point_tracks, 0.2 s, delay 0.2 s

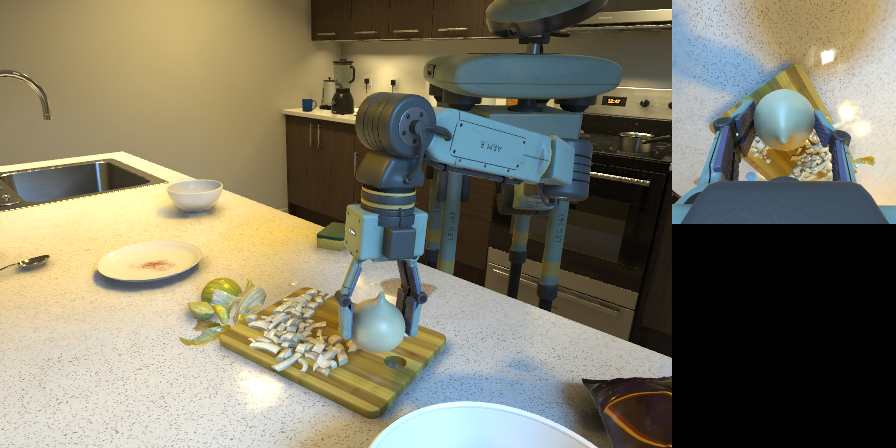R 51 123 616, -6 96 27, -94 4 -35, 71. Camera 411, 1 -94 -33
0: (384.1, 229.6, 0.583)
1: (407.7, 316.6, 0.632)
2: (342.1, 324.6, 0.600)

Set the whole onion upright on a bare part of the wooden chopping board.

0: (373.4, 235.6, 0.570)
1: (396.9, 324.1, 0.618)
2: (333.7, 333.8, 0.584)
